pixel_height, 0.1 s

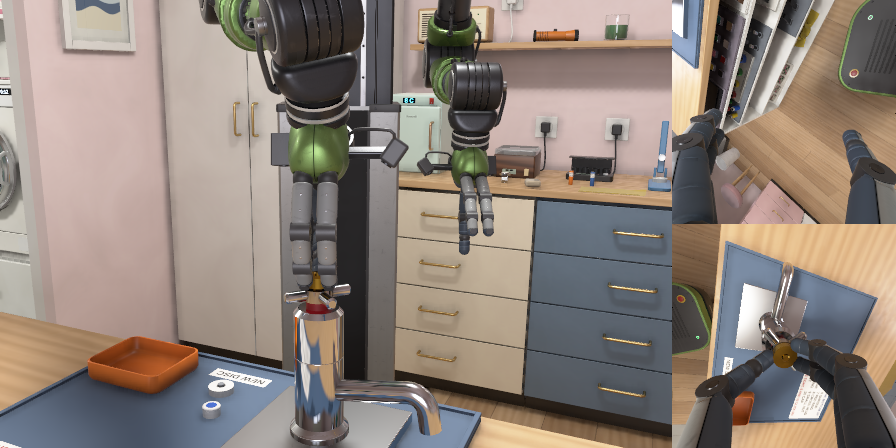R -17 187 608, -1 98 -20, -8 -20 -98, 17, tips 0 -18 145, 12 16 147, -12 16 146. L 214 253 1008, -2 90 -44, 3 44 90, 126, tips 0 75 145, 12 -74 147, -12 -74 147. Base. Camera 375, 0 22 97, 100 0 0

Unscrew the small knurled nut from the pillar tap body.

R315269189500426501485t500512495i500490497m500491497 L471236121500500500500 B500500500
